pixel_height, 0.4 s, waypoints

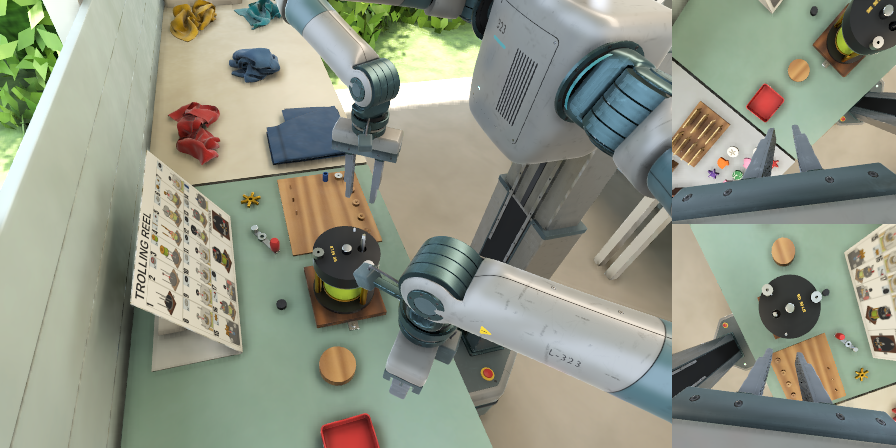R 75 621 651, -1 100 0, -95 0 30, 42. L 121 609 242, 0 100 0, 44 0 90, 31. Base. Camera 874, 2 74 67, 100 -3 0

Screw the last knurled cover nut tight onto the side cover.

R355178232501388499500 L402376265500500500500 B500500500
